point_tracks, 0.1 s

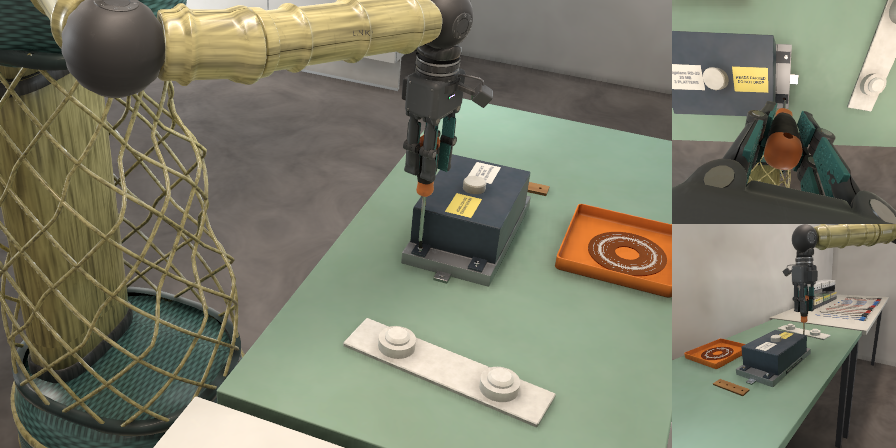R 143 -97 1425, -3 84 54, -62 41 -67, 31. Camera 1701, 3 -84 -54
0: (434.4, 88.4, 1.360)
1: (436.4, 153.9, 1.442)
2: (418.3, 165.9, 1.408)

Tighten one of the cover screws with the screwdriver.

0: (434.2, 90.6, 1.361)
1: (432.8, 156.4, 1.442)
2: (421.6, 167.4, 1.411)
